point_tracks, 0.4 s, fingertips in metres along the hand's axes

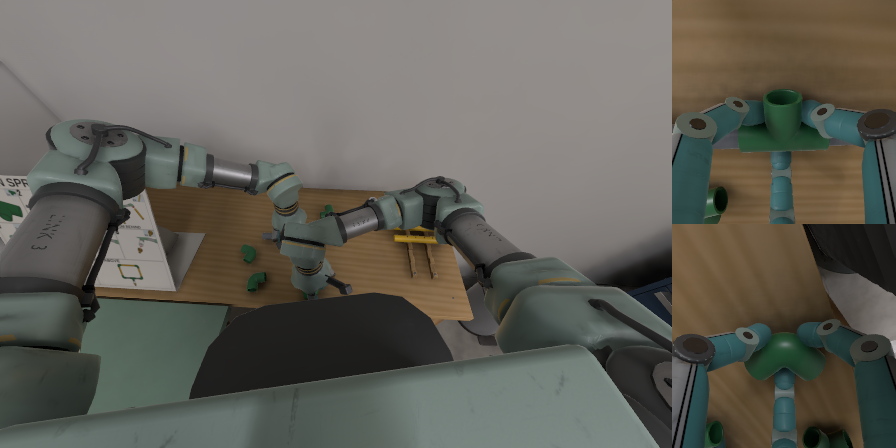R -57 174 597, 0 60 80, -86 41 -31, 26, tips 0 -20 146, 18 10 146, -20 12 147. L -129 49 695, -2 60 80, -91 33 -27, 30, tips 0 21 145, 17 -12 145, -22 -16 146. Base. Head -7 53. Camera 600, 0 -60 -80
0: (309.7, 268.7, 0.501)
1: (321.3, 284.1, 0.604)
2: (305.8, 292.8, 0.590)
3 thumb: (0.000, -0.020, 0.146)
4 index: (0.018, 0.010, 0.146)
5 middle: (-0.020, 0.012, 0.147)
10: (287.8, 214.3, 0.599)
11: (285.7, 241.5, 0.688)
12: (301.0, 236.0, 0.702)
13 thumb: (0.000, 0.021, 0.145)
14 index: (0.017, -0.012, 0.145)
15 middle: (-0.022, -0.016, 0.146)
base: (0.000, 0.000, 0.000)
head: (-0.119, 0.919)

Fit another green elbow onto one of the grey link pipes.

0: (308.6, 264.3, 0.484)
1: (318.3, 282.3, 0.585)
2: (307.3, 288.4, 0.575)
3 thumb: (0.000, -0.006, 0.140)
4 index: (-0.001, 0.001, 0.136)
5 middle: (0.001, -0.001, 0.135)
10: (287.8, 214.3, 0.601)
11: (288.0, 240.9, 0.692)
12: (298.6, 237.0, 0.701)
13 thumb: (0.001, -0.003, 0.132)
14 index: (-0.023, 0.004, 0.115)
15 middle: (0.023, 0.007, 0.107)
head: (-0.121, 0.919)
